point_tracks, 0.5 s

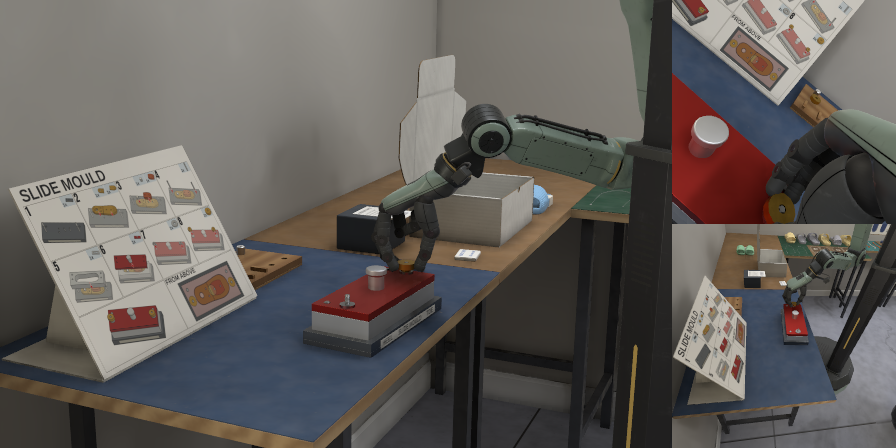R 118 62 1662, -2 97 25, -92 -11 37, 24, tips 15 32 148, 32 72 150, 9 78 151, -14 52 67. Base. Camera 545, 0 -97 -24
0: (406.7, 190.7, 1.632)
1: (416.4, 261.1, 1.654)
2: (391.9, 257.8, 1.670)
3: (0.015, 0.032, 0.148)
4: (0.032, 0.072, 0.150)
5: (0.009, 0.078, 0.151)
6: (-0.014, 0.052, 0.067)
base: (0.000, 0.000, 0.000)

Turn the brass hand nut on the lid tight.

0: (407.0, 190.9, 1.633)
1: (423.2, 262.0, 1.651)
2: (386.2, 257.1, 1.676)
3: (0.018, 0.022, 0.149)
4: (0.032, 0.091, 0.149)
5: (0.009, 0.089, 0.150)
6: (-0.014, 0.050, 0.073)
